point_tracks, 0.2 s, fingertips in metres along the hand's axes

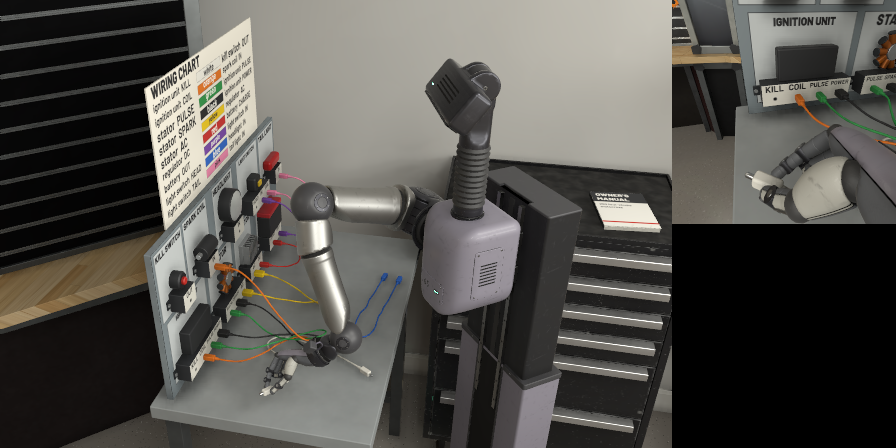R -141 355 1521, -52 85 -12, -66 -31 68, 2, tips 13 30 104, 13 51 105, 6 38 53, -8 36 47. Base. Camera 1122, -1 -87 -49
0: (299.1, 338.2, 1.535)
1: (273.2, 388.3, 1.514)
2: (267.2, 383.6, 1.529)
3 thumb: (0.013, 0.030, 0.104)
4 index: (0.013, 0.051, 0.105)
5 middle: (0.006, 0.038, 0.053)
6 ring: (-0.008, 0.036, 0.047)
base: (0.000, 0.000, 0.000)

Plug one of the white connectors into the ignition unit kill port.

0: (286.2, 338.9, 1.522)
1: (251.6, 383.0, 1.515)
2: (249.4, 378.2, 1.532)
3 thumb: (0.015, 0.038, 0.101)
4 index: (0.014, 0.042, 0.102)
